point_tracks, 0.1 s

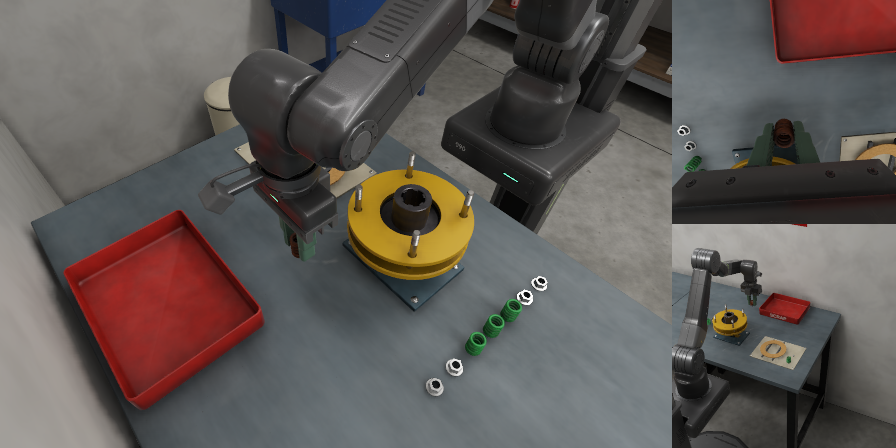R -49 26 563, 1 64 77, -64 -59 49, 23. Base. Camera 581, -1 -64 -77
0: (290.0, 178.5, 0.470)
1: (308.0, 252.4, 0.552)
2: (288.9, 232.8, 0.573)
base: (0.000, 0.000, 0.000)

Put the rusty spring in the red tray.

0: (243.1, 201.4, 0.477)
1: (265.8, 269.6, 0.560)
2: (251.2, 252.8, 0.578)
